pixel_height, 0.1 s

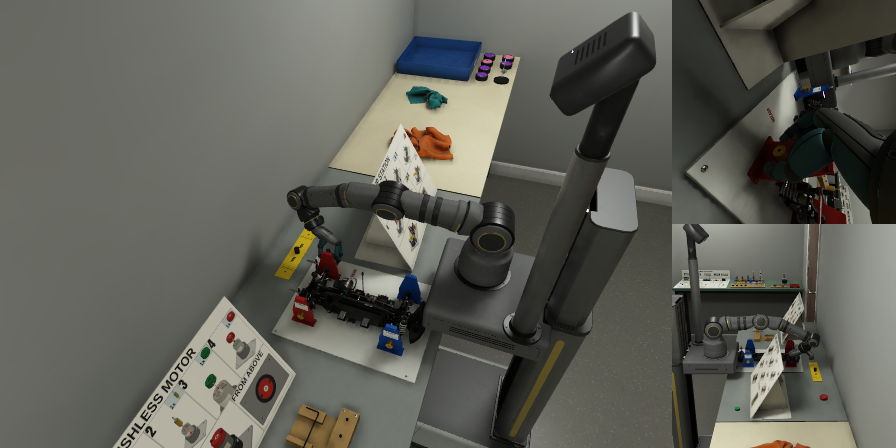R -82 1017 923, -13 90 -41, 92 -5 -39, 21, tips 13 16 104, 13 63 105, 6 36 63. Base. Camera 1066, -4 68 73, 100 6 0

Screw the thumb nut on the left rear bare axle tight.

R329262049500500500501t500500500i500500500m500500500 B500500500
